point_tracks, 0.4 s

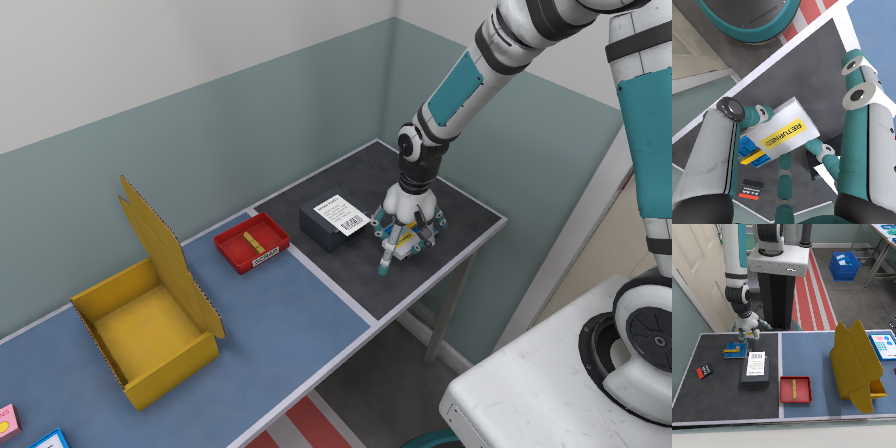R 141 32 939, -4 70 71, -68 -54 49, 53, tips 0 -34 146, 95 -31 142, 19 29 146, -19 29 146, -99 -32 141. Base. Camera 1582, 3 -70 -71
0: (410.4, 195.7, 0.853)
1: (414.7, 247.7, 0.921)
2: (388.5, 228.6, 0.957)
3: (0.000, -0.034, 0.146)
4: (0.095, -0.031, 0.142)
5: (0.019, 0.029, 0.146)
6: (-0.019, 0.029, 0.146)
7: (-0.099, -0.032, 0.141)
base: (0.000, 0.000, 0.000)

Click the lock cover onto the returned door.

0: (419.9, 175.8, 0.918)
1: (421.0, 223.9, 0.989)
2: (401.2, 210.3, 1.018)
3: (0.000, -0.001, 0.127)
4: (0.091, -0.030, 0.144)
5: (0.004, 0.002, 0.132)
6: (-0.005, 0.001, 0.131)
7: (-0.096, -0.031, 0.142)
